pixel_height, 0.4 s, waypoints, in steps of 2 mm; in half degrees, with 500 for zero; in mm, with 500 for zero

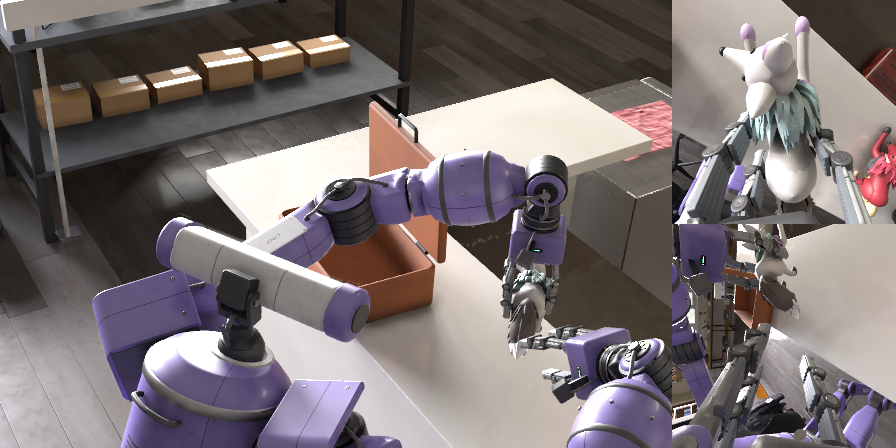R 349 1083 1245, -36 56 75, 24 83 -50, 44. L 360 1156 1482, 0 100 0, 98 0 -20, 57. Camera 2378, 1 56 83, 100 -2 0

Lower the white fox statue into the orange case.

R548355648 L444284612500452499491
